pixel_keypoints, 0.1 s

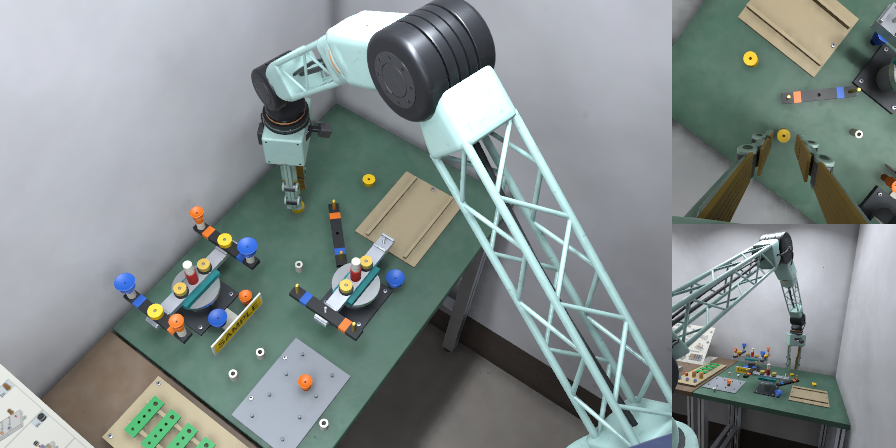R -89 -73 1538, 3 56 83, -12 82 -55, 44. Base. Camera 1312, -1 -55 -84

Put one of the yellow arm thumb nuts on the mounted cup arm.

R456408510461440509458474510 B500500500
